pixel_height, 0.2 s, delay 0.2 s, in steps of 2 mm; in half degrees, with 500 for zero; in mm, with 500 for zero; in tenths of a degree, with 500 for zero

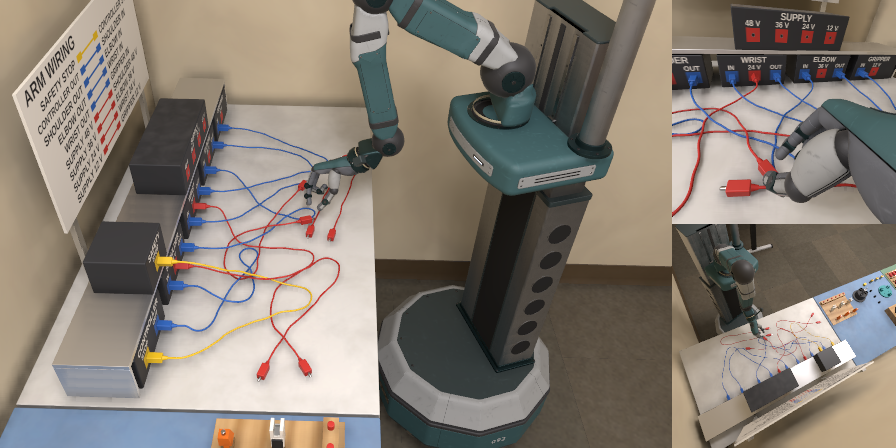R -38 954 1158, -35 81 -46, -80 0 60, 9, tips 15 30 123, 16 63 125, 7 44 74. Base. Camera 1814, 1 66 75, 100 -1 0

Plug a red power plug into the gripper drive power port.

R310222413504486496501t500498501i499502500m500500500 B500500500
